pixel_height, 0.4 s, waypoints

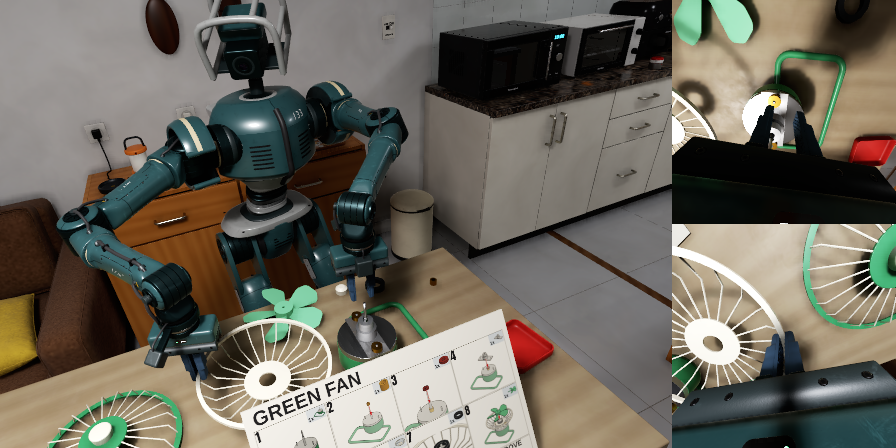R -313 638 552, 0 100 0, -100 0 -8, 5. L 2 615 722, 0 100 1, 97 0 24, 28. Base. Camera 759, -4 52 85, 100 9 0

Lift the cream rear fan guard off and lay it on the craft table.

R201397054500500500495 L354302122499505499500 B500500500
